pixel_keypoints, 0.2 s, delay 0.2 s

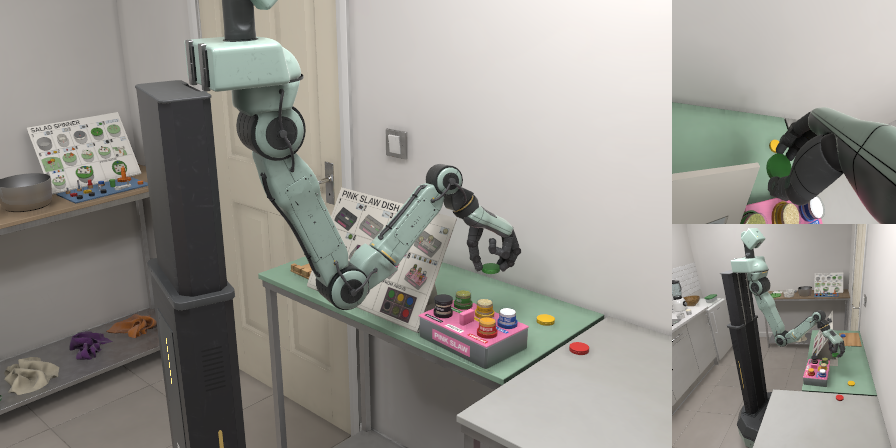R 385 98 1888, 4 94 33, 100 -7 6, 38, tips 20 26 149, 31 83 150, 8 84 150, -14 50 71. Base. Camera 891, -4 -94 -33

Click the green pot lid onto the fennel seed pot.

R629510494619579494636577495t500506499i500497499m500497499r500500500 B500500500
